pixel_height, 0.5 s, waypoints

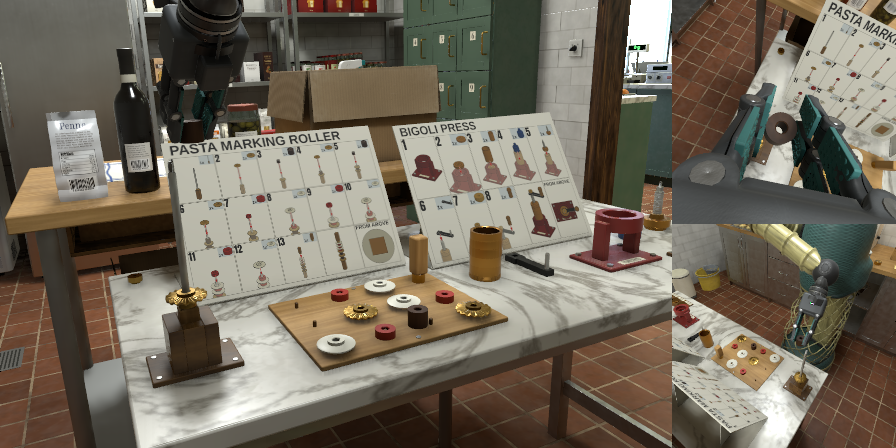R -186 49 703, -37 71 60, 84 -1 53, 28. Camera 373, -1 27 96, 100 4 0

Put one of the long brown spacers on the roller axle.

R164127313500500500490
